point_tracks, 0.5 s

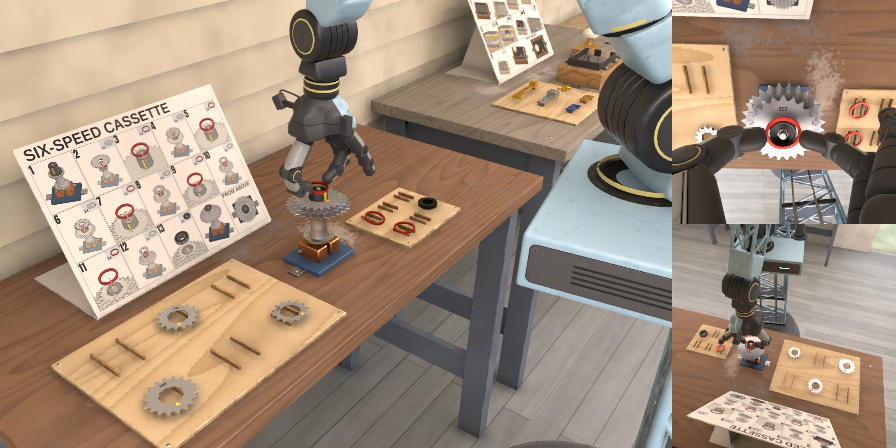R -33 -68 1227, -5 85 53, 64 -38 67, 35, tips 0 -31 158, 30 113 166, 0 27 160, -30 113 166. Camera 693, 0 -87 -50
0: (319.0, 123.4, 1.163)
1: (306.3, 190.5, 1.209)
2: (326.4, 180.0, 1.245)
3: (0.000, -0.031, 0.158)
4: (0.030, 0.113, 0.166)
5: (0.000, 0.027, 0.160)
6: (-0.030, 0.113, 0.166)

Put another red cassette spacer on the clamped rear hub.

0: (320.6, 125.6, 1.164)
1: (308.5, 192.2, 1.211)
2: (327.1, 182.4, 1.244)
3: (0.000, -0.030, 0.157)
5: (0.000, 0.024, 0.159)
